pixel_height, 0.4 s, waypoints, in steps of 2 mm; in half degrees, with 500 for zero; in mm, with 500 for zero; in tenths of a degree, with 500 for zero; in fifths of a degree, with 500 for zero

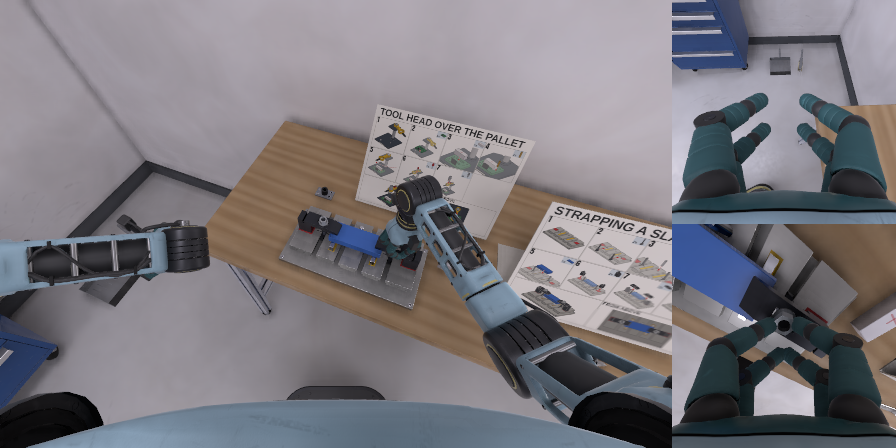R 159 676 356, -1 100 0, 97 1 22, 12, tips 18 -14 130, 19 14 131, -19 4 130, -19 -5 130. L -389 559 291, -69 65 32, 42 0 91, 30, tips 18 23 131, 19 -23 131, -19 -23 131, -19 23 131. Base. Head 0 57. Camera 1588, 0 84 54, 100 0 0

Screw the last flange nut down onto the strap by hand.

R397248458500511500488t500524487i500464476m500469476r500532475 L151250515500500500499i500500500m500500500r500500500 B500500500
